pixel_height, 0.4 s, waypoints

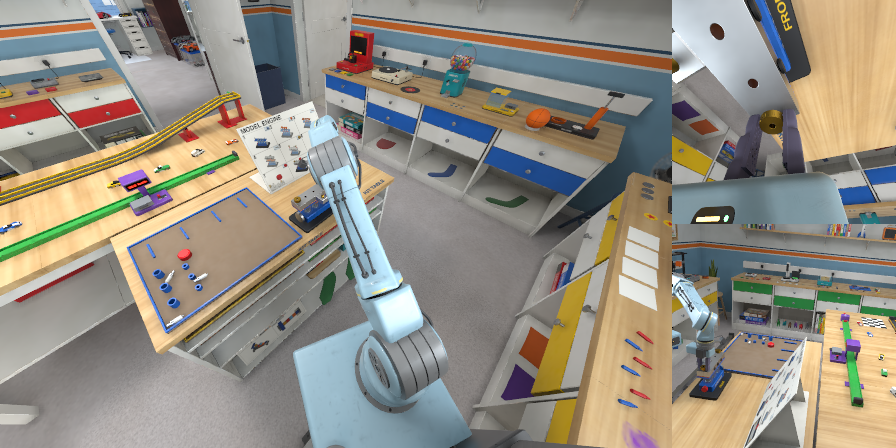R -40 556 750, 0 100 0, -58 0 81, 24. Base. Camera 696, 0 75 66, 100 0 0

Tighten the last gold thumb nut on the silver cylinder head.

R328176139500608500491 B500500500
